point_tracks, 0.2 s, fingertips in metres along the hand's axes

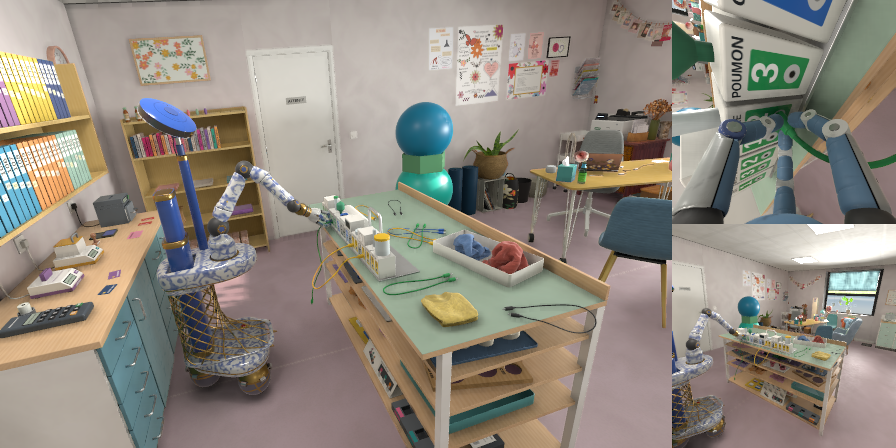R -40 -14 2130, 78 34 53, -57 74 35, 10, tips 0 -9 144, 12 7 145, -12 9 146. Base. Camera 1660, -8 -93 -36
0: (311.8, 213.4, 2.066)
1: (329.7, 218.8, 2.125)
2: (326.9, 222.5, 2.135)
3 thumb: (0.000, -0.009, 0.144)
4 index: (0.012, 0.007, 0.145)
5 middle: (-0.012, 0.009, 0.146)
base: (0.000, 0.000, 0.000)

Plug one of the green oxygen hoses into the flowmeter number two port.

0: (312.1, 213.0, 2.074)
1: (330.7, 217.9, 2.126)
2: (327.1, 223.5, 2.137)
3 thumb: (0.000, 0.011, 0.132)
4 index: (-0.020, -0.010, 0.119)
5 middle: (0.020, -0.010, 0.120)
